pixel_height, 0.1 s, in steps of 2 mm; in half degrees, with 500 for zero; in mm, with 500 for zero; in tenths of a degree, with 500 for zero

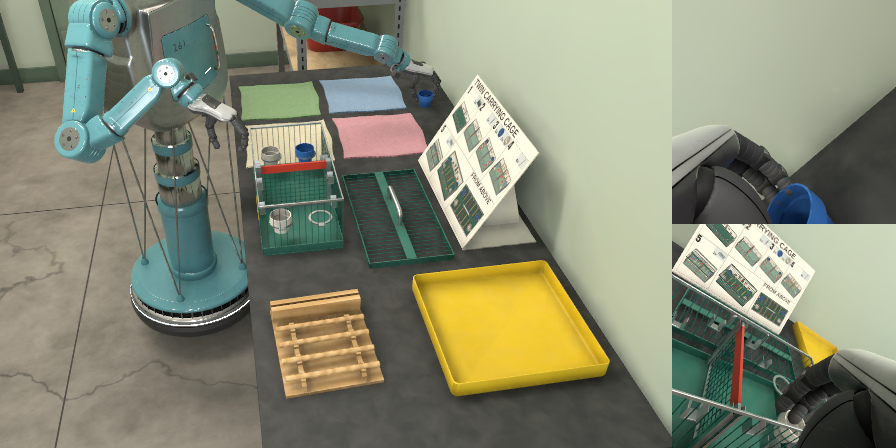R -268 847 1450, 13 99 -5, 94 -14 -32, 57, tips 15 10 124, 21 83 126, 4 82 125. L 295 1016 2060, 20 98 5, -95 21 -23, 45, tips 15 -14 124, 21 -75 125, 4 -75 125. Base. Camera 1855, 0 60 80, 100 1 0

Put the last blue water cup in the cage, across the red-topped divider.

R228144504500498500481t500512500i500489500m500489500 L425091426500500500486t501488498i500508499m500504499
